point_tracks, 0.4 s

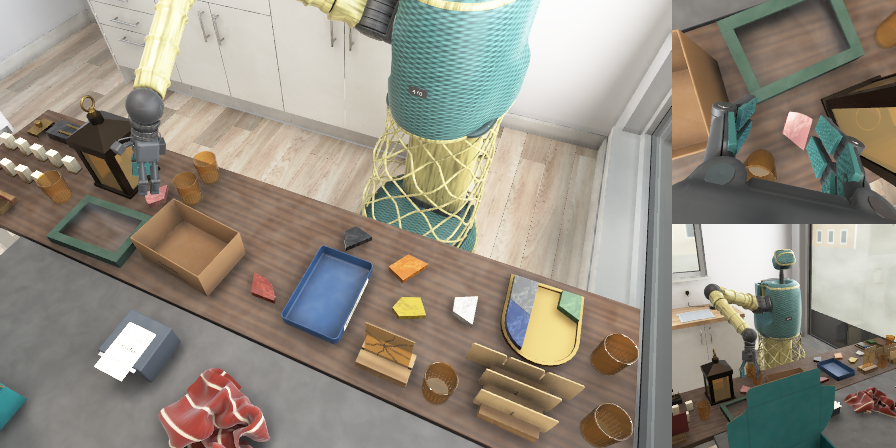R -529 -121 1239, -27 73 63, -46 -67 58, 77. Base. Camera 1002, -2 -62 -78
0: (144.1, 143.0, 1.163)
1: (148.1, 190.3, 1.211)
2: (140.7, 168.9, 1.267)
base: (0.000, 0.000, 0.000)

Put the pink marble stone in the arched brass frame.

0: (145.6, 150.5, 1.216)
1: (148.7, 195.3, 1.266)
2: (141.8, 173.8, 1.320)
